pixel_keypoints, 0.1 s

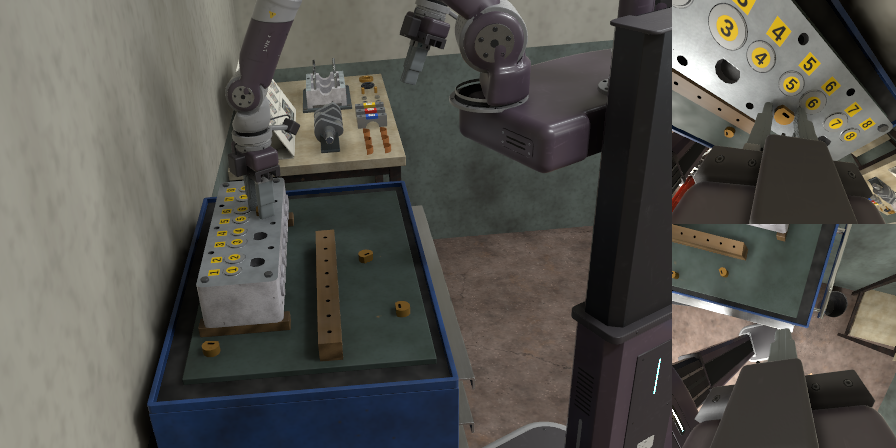R 148 -296 1470, -28 91 30, -44 -41 80, 0. L -139 -32 1343, 6 88 48, -53 -38 76, 33. Base. Camera 736, -8 -87 -48

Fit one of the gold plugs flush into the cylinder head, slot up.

R590193500573283500568279500 L416385502417466504432484499 B500500500
